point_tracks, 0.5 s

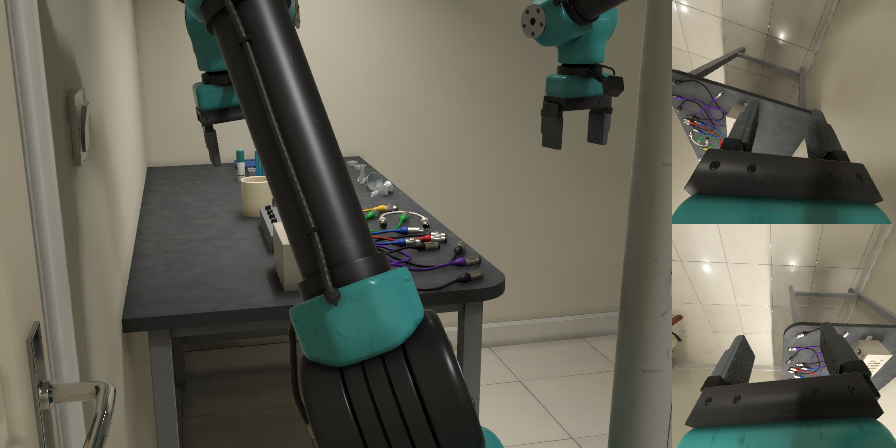R 390 -139 1294, 2 96 27, -91 12 -39, 82. L -141 -104 1143, 11 94 33, -95 19 -24, 58. Camera 535, -2 -96 -27
0: (578.8, 62.7, 1.262)
1: (598.6, 135.0, 1.313)
2: (548.7, 140.1, 1.274)
10: (224.5, 67.4, 1.104)
11: (210.8, 155.5, 1.134)
12: (263.5, 146.2, 1.153)

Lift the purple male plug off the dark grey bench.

0: (523.0, 99.9, 1.324)
1: (526.8, 167.1, 1.382)
2: (512.6, 174.0, 1.329)
10: (245.0, 128.4, 1.179)
11: (264.4, 200.9, 1.239)
12: (297.6, 177.2, 1.250)
